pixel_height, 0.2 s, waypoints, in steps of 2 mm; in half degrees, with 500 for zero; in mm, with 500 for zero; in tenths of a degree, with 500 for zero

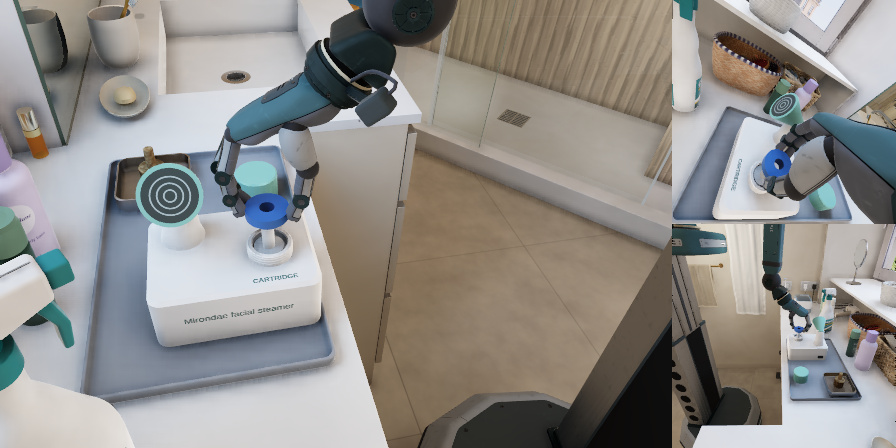R -56 357 433, -3 99 -14, -98 0 20, 38, tips 15 20 124, 24 73 125, 6 73 125. Base. Camera 1344, 3 66 75, 100 -4 0

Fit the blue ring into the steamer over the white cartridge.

R266205493499500500486t501514497i499491498m500494498 B500500501
